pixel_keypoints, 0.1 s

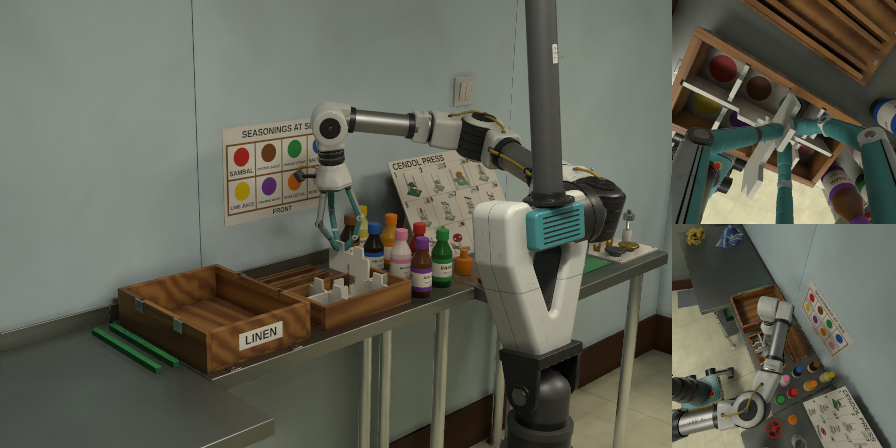R 8 50 2019, 8 93 36, 72 -31 62, 10, tips 0 -6 199, 11 8 199, -11 8 199. Base. Camera 1555, 1 -96 -27

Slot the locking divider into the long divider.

R498463501500538503506533499t500513495i498490498m501491498 B500500500
